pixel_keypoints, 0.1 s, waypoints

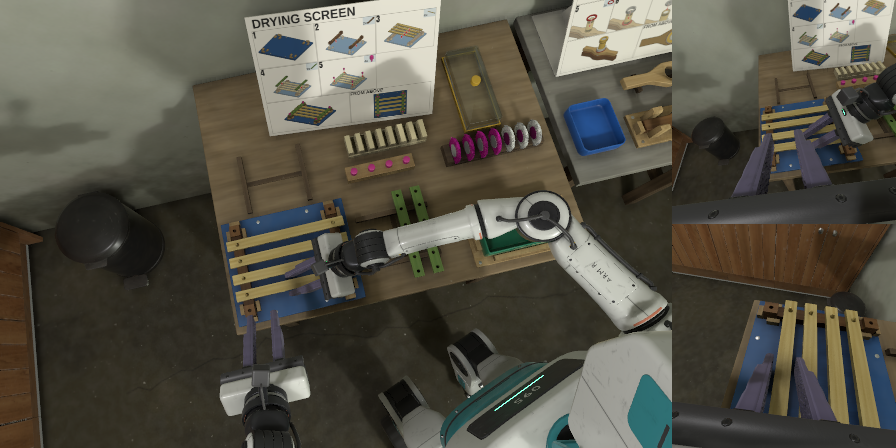R -95 134 1078, -63 34 70, -24 -94 24, 32. L -130 175 849, -15 -52 84, 98 -22 4, 31. Base. Camera 1921, -1 -25 -97

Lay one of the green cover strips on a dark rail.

R490563483459600484455570483 L430723500441639500413649500 B500500500
